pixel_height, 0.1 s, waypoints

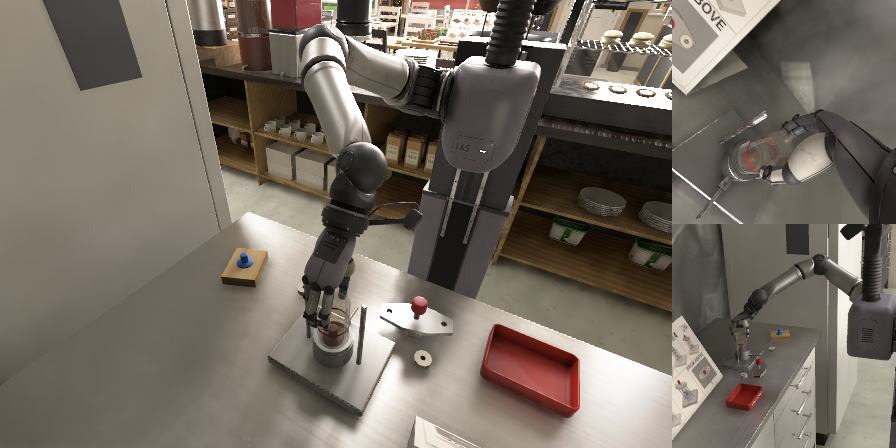R 1 384 318, 0 100 0, -49 0 -87, 46, tips 13 9 104, 20 68 106, 5 67 105, -8 34 55. Base. Camera 510, 1 59 80, 100 -2 0

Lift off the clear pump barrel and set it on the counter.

R332306125499500500485t500508500i500497500m500498500r500500500 B500500500
